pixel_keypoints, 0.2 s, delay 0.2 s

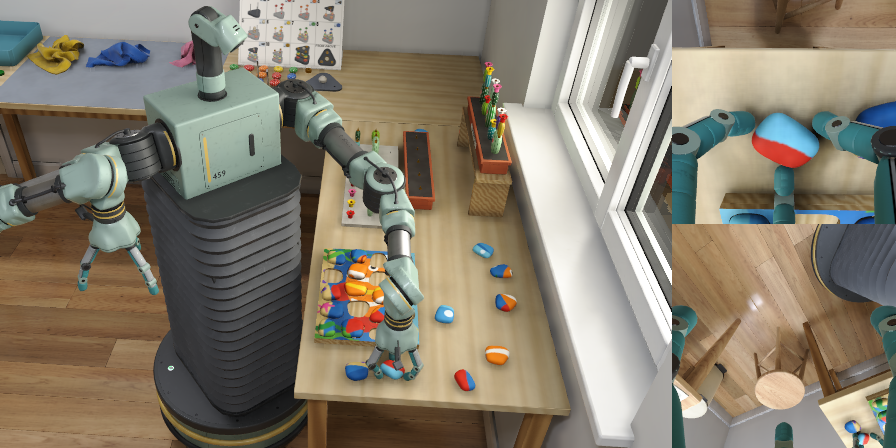R -430 98 1323, -2 78 63, 89 -27 36, 142, tips 0 -82 147, 71 41 147, -71 41 147. L 128 322 1460, -2 79 61, -89 27 -37, 53, tips 0 35 146, 30 -18 146, -30 -17 146. Base. Camera 1181, 2 -78 -63

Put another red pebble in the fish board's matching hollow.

R278503500 L560658500545719502567706498t500496499i496502499m504502499 B500500500
